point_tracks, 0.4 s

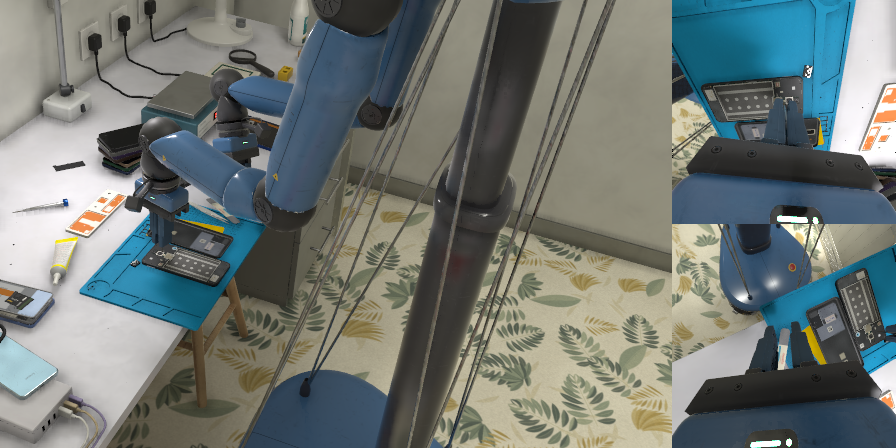R -199 -64 1598, 10 98 19, -49 22 -85, 22. L -339 26 1473, -13 80 59, -83 -41 38, 6. Base. Camera 989, 13 -80 -59
0: (233.6, 136.1, 1.575)
1: (246.8, 190.9, 1.616)
2: (235.1, 194.6, 1.580)
10: (160.6, 185.2, 1.402)
11: (156.0, 233.4, 1.478)
12: (166.1, 239.1, 1.468)
base: (0.000, 0.000, 0.000)

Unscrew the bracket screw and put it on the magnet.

10: (166.2, 184.4, 1.406)
11: (166.4, 232.3, 1.484)
12: (166.2, 238.6, 1.469)
